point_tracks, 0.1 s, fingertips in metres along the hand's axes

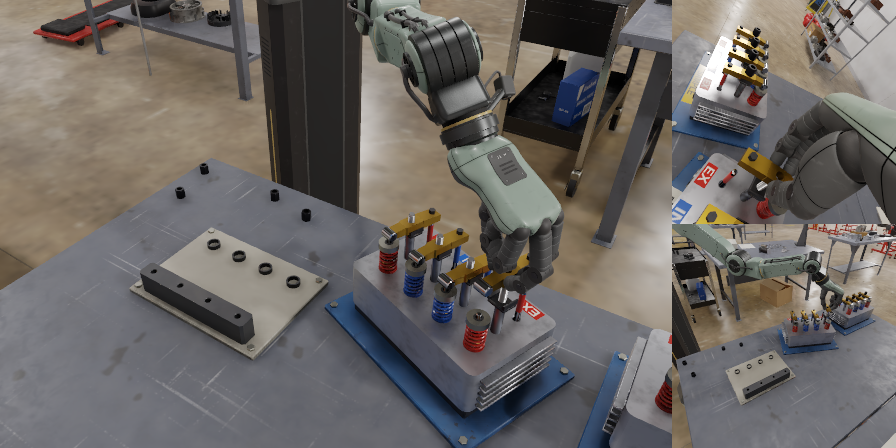R 209 52 726, 3 81 59, 56 48 -68, 15, tips 19 38 148, 30 72 150, 8 72 150, -13 52 68. Base. Camera 703, -1 -79 -61
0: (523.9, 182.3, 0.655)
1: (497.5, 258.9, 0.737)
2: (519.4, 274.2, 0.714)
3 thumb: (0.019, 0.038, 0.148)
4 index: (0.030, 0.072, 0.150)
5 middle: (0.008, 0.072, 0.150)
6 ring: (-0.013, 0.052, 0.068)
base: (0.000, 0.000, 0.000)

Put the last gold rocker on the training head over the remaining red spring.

0: (523.1, 182.1, 0.656)
1: (501.5, 262.2, 0.733)
2: (514.2, 271.0, 0.719)
3 thumb: (0.021, 0.052, 0.144)
4 index: (0.029, 0.064, 0.147)
5 middle: (0.007, 0.065, 0.147)
